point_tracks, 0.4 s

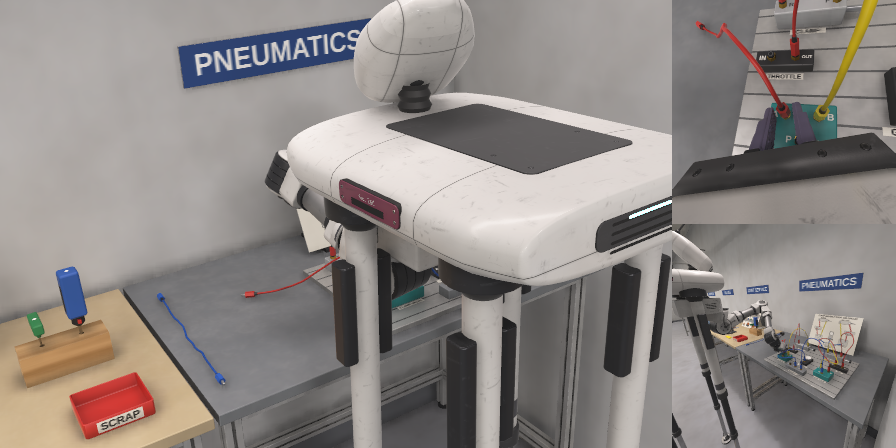R 132 132 1770, -46 49 74, 69 -33 65, 24. Base. Camera 892, -6 -92 -39
0: (415.8, 254.3, 1.681)
1: (383.3, 280.4, 1.755)
2: (394.8, 273.6, 1.784)
base: (0.000, 0.000, 0.000)

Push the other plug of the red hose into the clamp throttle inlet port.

0: (419.4, 246.5, 1.668)
1: (385.6, 274.8, 1.737)
2: (398.6, 266.9, 1.772)
